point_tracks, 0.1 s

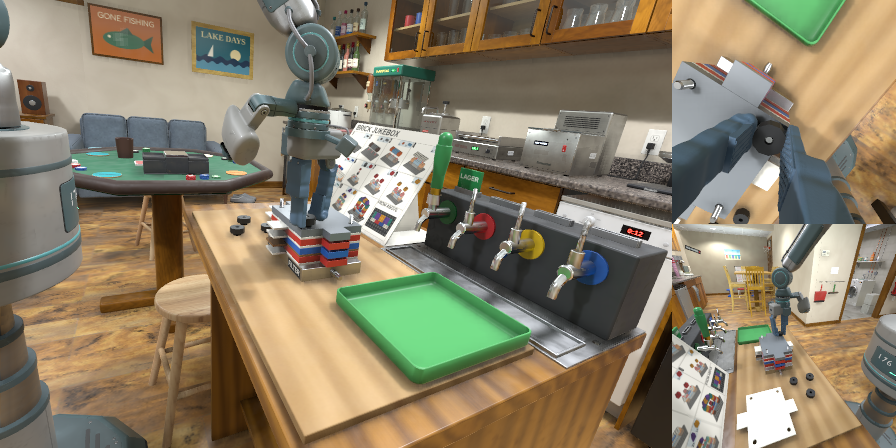R -60 -10 592, -11 94 31, -70 15 -70, 28. Camera 295, 10 -95 -30
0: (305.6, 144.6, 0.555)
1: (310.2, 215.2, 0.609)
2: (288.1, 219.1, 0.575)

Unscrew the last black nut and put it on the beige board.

0: (307.7, 144.7, 0.552)
1: (305.2, 216.4, 0.598)
2: (299.3, 219.4, 0.579)
